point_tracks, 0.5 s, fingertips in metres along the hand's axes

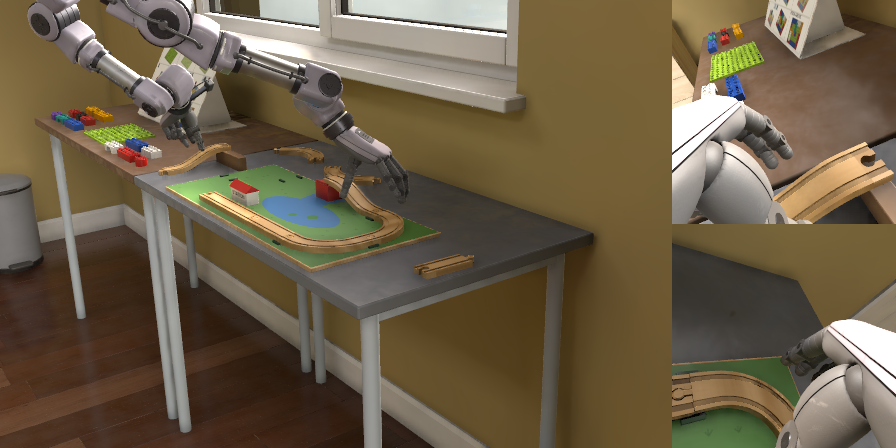R 73 -61 1706, 4 94 33, 98 3 -20, 96, tips 15 -12 123, 26 105 124, 5 106 125, -16 106 122, -40 102 103. L -362 -207 2228, 32 81 49, 54 26 -80, 57, tips 15 -11 124, 24 -83 126, 5 -83 125, -11 -40 66, -27 -37 59. Base. Camera 1332, -4 -94 -33
0: (370.6, 132.3, 1.667)
1: (343.1, 191.4, 1.718)
2: (401.6, 192.8, 1.695)
3 thumb: (0.015, -0.012, 0.123)
4 index: (0.026, 0.105, 0.124)
5 middle: (0.005, 0.106, 0.125)
6 ring: (-0.016, 0.106, 0.122)
7 little: (-0.040, 0.102, 0.103)
10: (174.7, 100.9, 2.170)
11: (200.1, 145.1, 2.198)
12: (187.7, 139.4, 2.259)
13 thumb: (0.015, -0.011, 0.124)
14 index: (0.024, -0.083, 0.126)
15 middle: (0.005, -0.083, 0.125)
16 ring: (-0.011, -0.040, 0.066)
17 little: (-0.027, -0.037, 0.059)
base: (0.000, 0.000, 0.000)

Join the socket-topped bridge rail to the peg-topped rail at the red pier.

0: (370.6, 132.3, 1.667)
1: (343.1, 191.5, 1.718)
2: (401.5, 192.8, 1.695)
10: (175.6, 110.7, 2.177)
11: (200.2, 154.0, 2.209)
12: (189.5, 149.1, 2.262)
13 thumb: (0.015, -0.019, 0.124)
14 index: (0.023, -0.076, 0.126)
15 middle: (0.005, -0.076, 0.125)
17 little: (-0.027, -0.038, 0.059)
